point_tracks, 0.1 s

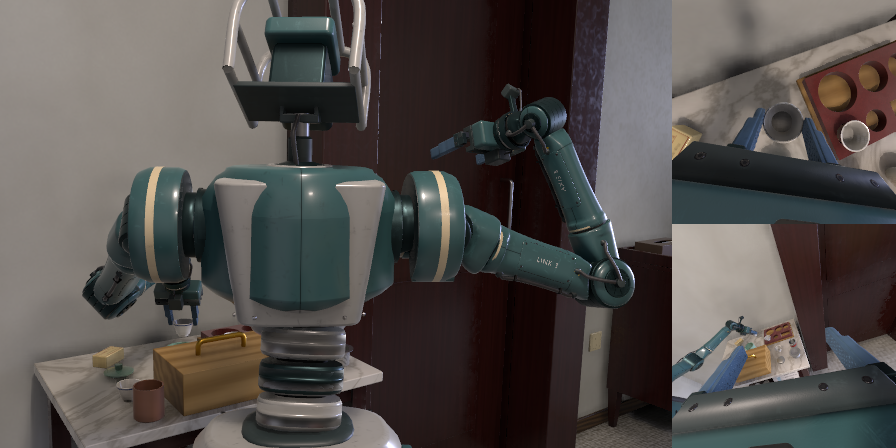R 245 -136 1275, -52 22 82, 85 4 53, 110. L -396 248 1665, -3 80 60, 100 2 1, 53. Base. Camera 582, 2 -99 -14
0: (503.6, 134.3, 1.177)
1: (433.7, 151.4, 1.241)
2: (482.5, 157.5, 1.310)
10: (176.4, 284.4, 1.593)
11: (196.2, 318.9, 1.665)
12: (168.1, 318.4, 1.665)
base: (0.000, 0.000, 0.000)

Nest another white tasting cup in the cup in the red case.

0: (503.6, 134.3, 1.177)
1: (433.7, 151.5, 1.241)
2: (482.6, 157.6, 1.310)
10: (192.7, 280.4, 1.592)
11: (212.9, 315.7, 1.661)
12: (187.4, 314.3, 1.667)
